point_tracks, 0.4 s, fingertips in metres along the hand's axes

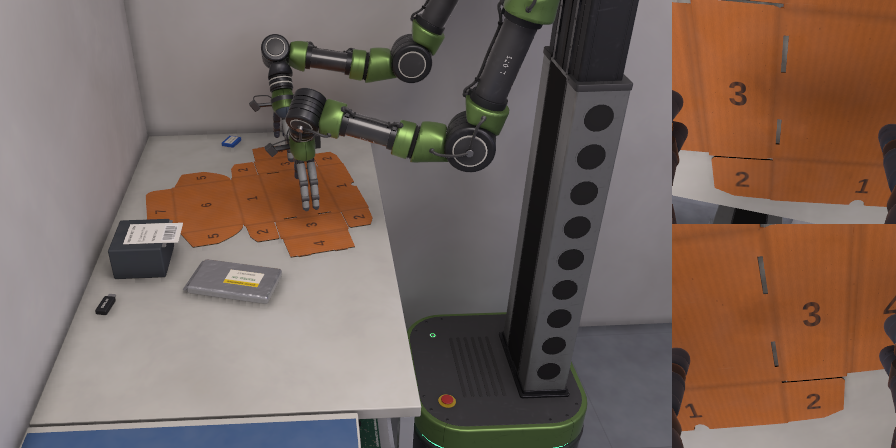R -132 -211 1846, 2 84 54, -24 -52 82, 126, tips 0 -75 146, 12 74 147, -12 74 147. L -74 -84 1644, 2 84 54, -24 -52 82, 126, tips 0 75 145, 12 -74 147, -12 -74 147. Base. Camera 892, -2 -84 -54
0: (282.0, 100.0, 1.781)
1: (289.9, 155.0, 1.786)
2: (280.0, 131.2, 1.906)
3 thumb: (0.000, -0.075, 0.146)
4 index: (0.012, 0.074, 0.147)
5 middle: (-0.012, 0.074, 0.147)
10: (300.9, 140.8, 1.579)
11: (297.1, 172.8, 1.704)
12: (309.8, 202.6, 1.584)
13 thumb: (0.000, 0.075, 0.145)
14 index: (0.012, -0.074, 0.147)
15 middle: (-0.012, -0.074, 0.147)
base: (0.000, 0.000, 0.000)

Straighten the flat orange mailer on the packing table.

0: (282.0, 103.4, 1.786)
1: (289.9, 158.3, 1.791)
2: (280.1, 134.3, 1.911)
10: (300.9, 144.4, 1.584)
11: (297.1, 176.0, 1.709)
12: (309.8, 206.1, 1.589)
